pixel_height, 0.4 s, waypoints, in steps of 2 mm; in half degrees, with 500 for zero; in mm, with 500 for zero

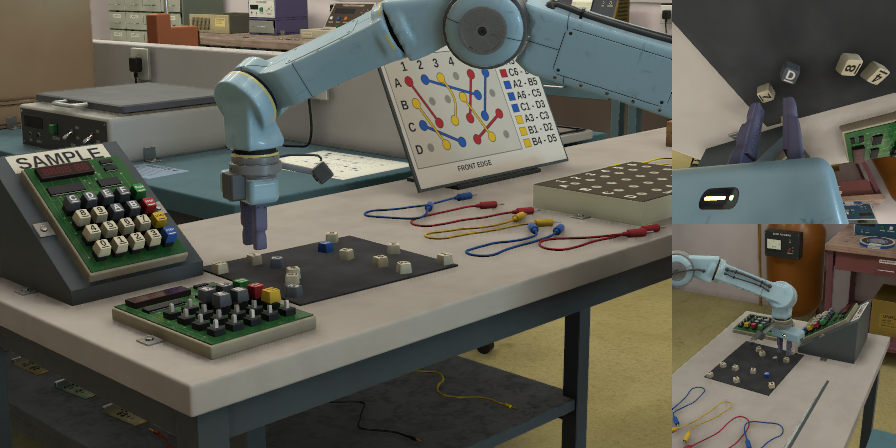R -112 357 1461, 0 100 -1, 48 -1 -88, 24. Camera 1259, 0 23 97, 100 2 0

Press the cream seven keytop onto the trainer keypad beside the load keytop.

R257240448500483501500
